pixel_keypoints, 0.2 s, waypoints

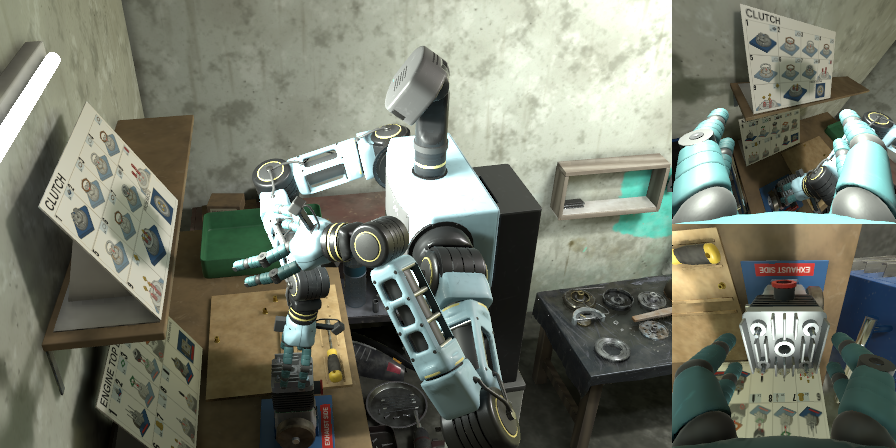R -93 299 1527, -18 82 54, 6 55 -83, 99, tips 19 -58 131, 19 58 131, -19 58 131, -19 -57 132. L -115 33 1164, -81 3 58, 40 -69 60, 112, tips 19 66 131, 19 -66 131, -19 -66 131, -19 66 131. Base. Camera 1305, -3 -83 -55

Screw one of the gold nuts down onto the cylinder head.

R465623486457657489457719485t500500500i500501500m500501500r500500500 L488526500447487500410573500 B500500500
